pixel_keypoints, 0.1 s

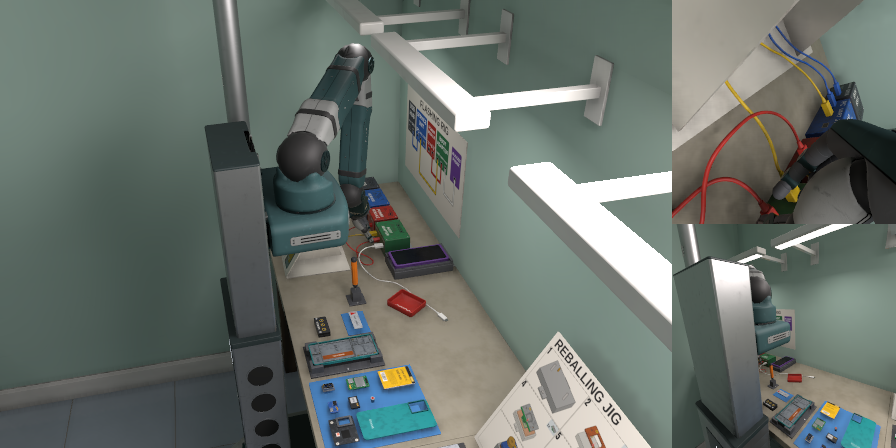R 101 38 1944, 45 77 44, -18 -40 90, 8, tips 15 30 124, 16 63 125, 7 44 74. Base. Camera 1095, -3 -85 -52

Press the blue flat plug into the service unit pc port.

R515467497533515499532511495t500500500i500500500m500500499 B500500500
